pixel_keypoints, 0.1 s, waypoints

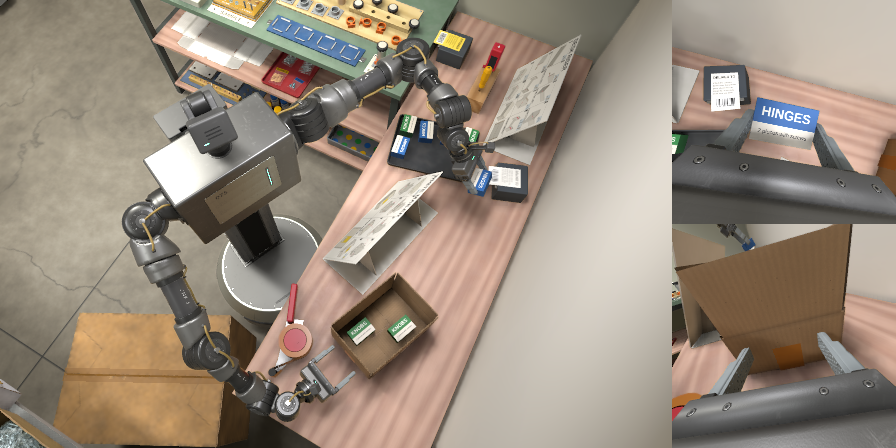R 16 429 1422, 75 -49 44, 64 70 -31, 90. L 454 -142 1461, 55 55 62, -46 83 -33, 79. Base. Camera 2342, -2 -38 -92

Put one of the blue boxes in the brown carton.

R474741501493683499515725500 L627422468636477469648442467 B501500500
